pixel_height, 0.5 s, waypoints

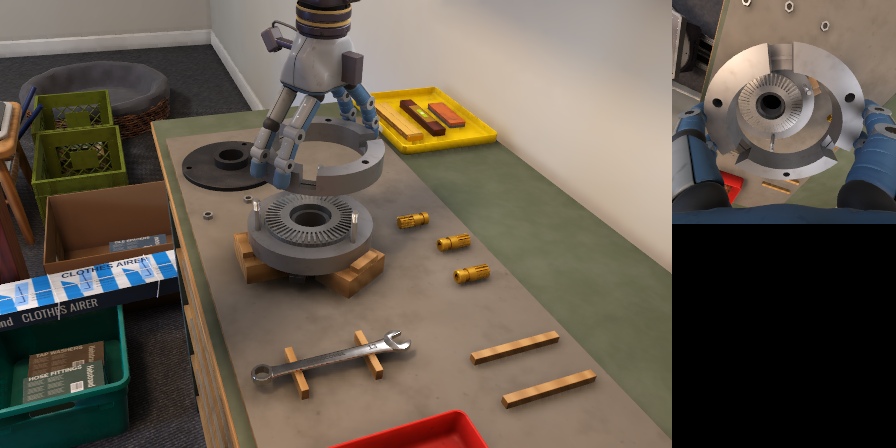R -7 333 647, -1 100 0, 63 0 78, 126, tips 19 -83 140, 18 85 139, -18 85 139, -18 -84 139. Base. Camera 483, 2 56 83, 100 -4 0

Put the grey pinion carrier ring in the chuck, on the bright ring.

R310171136499500500500t499523508i500462511m500462511r500538511
